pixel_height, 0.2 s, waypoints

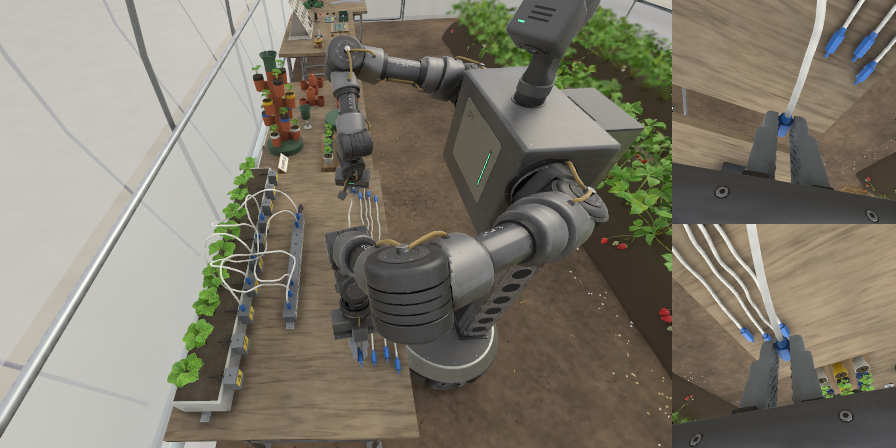R 34 744 817, 7 92 39, -98 -1 18, 12. L 25 743 251, 6 92 -39, 99 1 17, 12. Base. Camera 884, -3 75 66, 100 4 0

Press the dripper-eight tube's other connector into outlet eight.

R347179187481513504488 L352323187518480504488
